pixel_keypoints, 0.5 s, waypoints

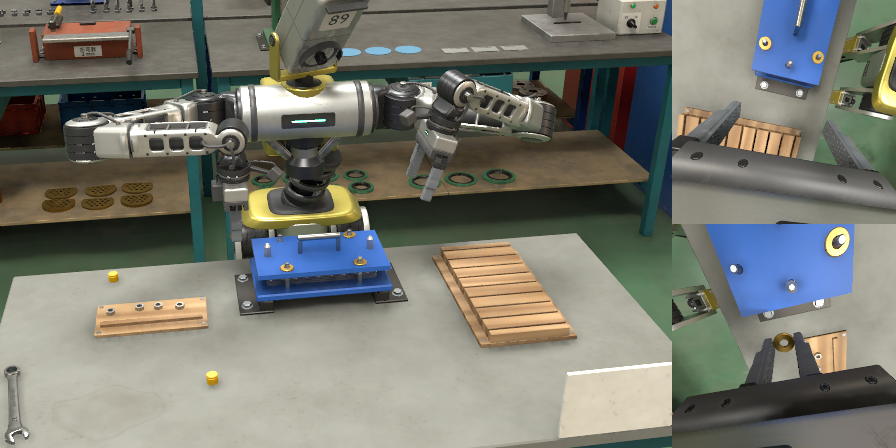R -206 16 1866, -1 89 45, 18 45 -88, 27. L 172 -85 1863, -31 87 38, -17 -44 88, 110. Base. Camera 1002, 1 -89 -45

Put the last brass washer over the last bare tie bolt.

R439418525439493518441500531 L603358500 B500500500
